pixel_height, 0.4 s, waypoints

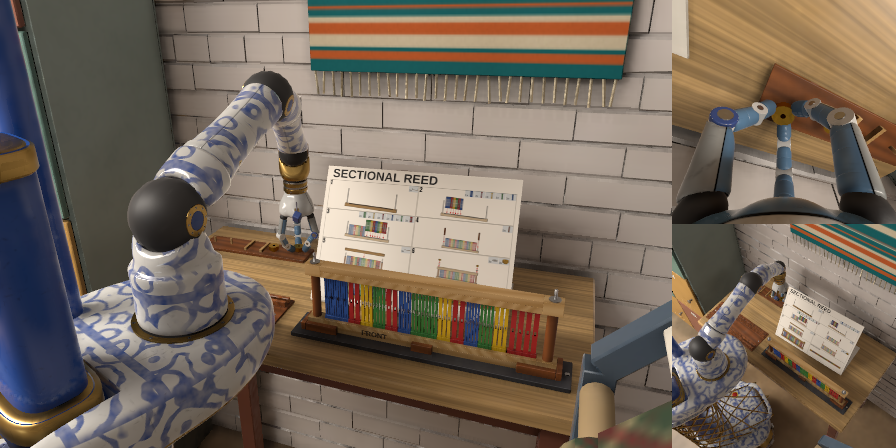R -117 639 1355, -1 100 -1, -90 -1 43, 20, tips 0 -19 146, 15 9 145, -15 9 145. Base. Camera 664, -1 39 92, 100 3 0

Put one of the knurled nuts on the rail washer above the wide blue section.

R286231115500485500485t500511495i487492492m514491492 B500500500
